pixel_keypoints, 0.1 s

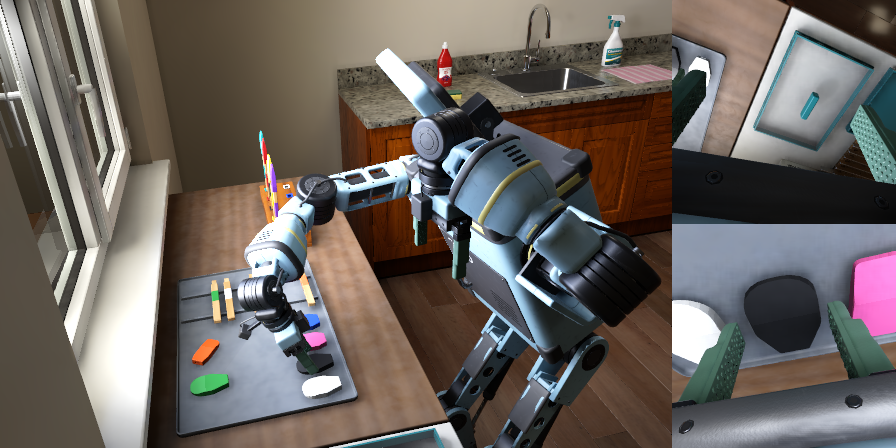R -60 295 1316, 45 74 50, -23 -44 87, 64. L 172 49 993, 6 88 47, 38 41 -83, 110. Base. Camera 903, -6 -88 -47

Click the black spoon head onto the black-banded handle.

R447648503 L603445500 B500500500
